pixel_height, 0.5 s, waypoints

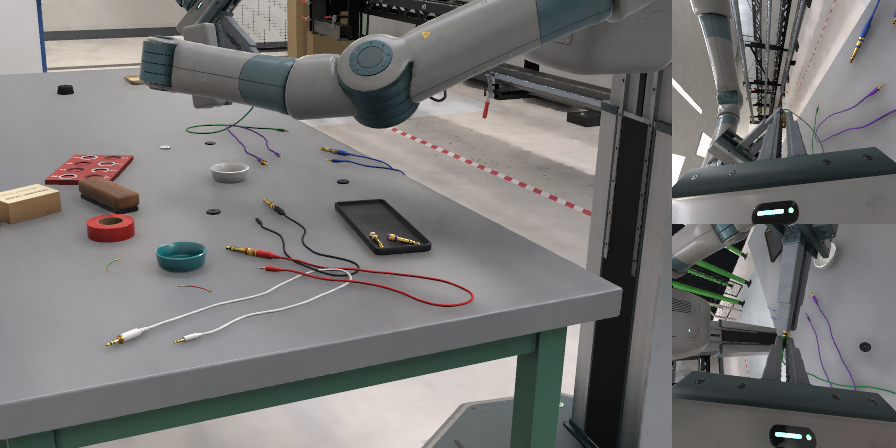R -135 244 1616, 64 63 -43, -64 75 15, 7. L -146 243 1579, 40 16 90, 14 96 -24, 8. Base. Camera 387, 0 32 95, 100 -1 0

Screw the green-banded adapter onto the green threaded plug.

R258065144500500500493 L250068144476490449504 B500501500
